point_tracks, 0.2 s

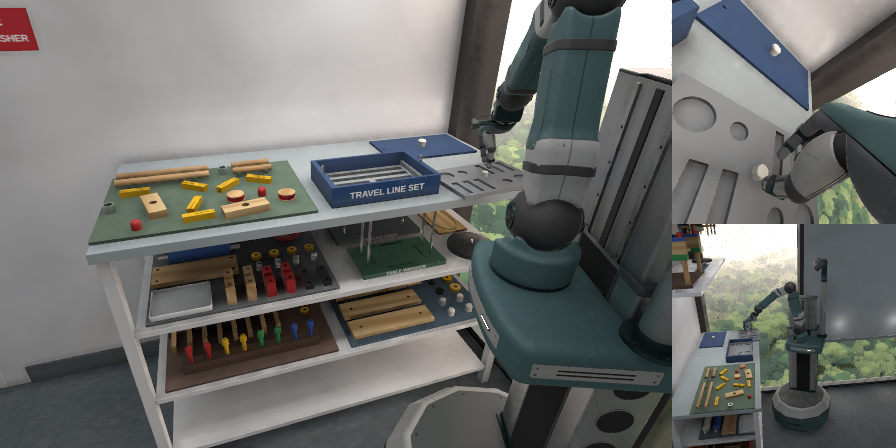R 424 -177 1145, 11 87 49, 1 -49 87, 14, tips 15 26 125, 15 67 125, 6 44 74. Base. Camera 460, 1 -87 -49
0: (488.8, 117.5, 1.087)
1: (487.7, 162.0, 1.131)
2: (484.0, 157.7, 1.160)
3: (0.015, 0.026, 0.125)
4: (0.015, 0.067, 0.125)
5: (0.006, 0.044, 0.074)
base: (0.000, 0.000, 0.000)

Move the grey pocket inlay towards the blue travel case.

0: (488.6, 119.0, 1.089)
1: (487.8, 163.4, 1.132)
2: (484.0, 159.2, 1.162)
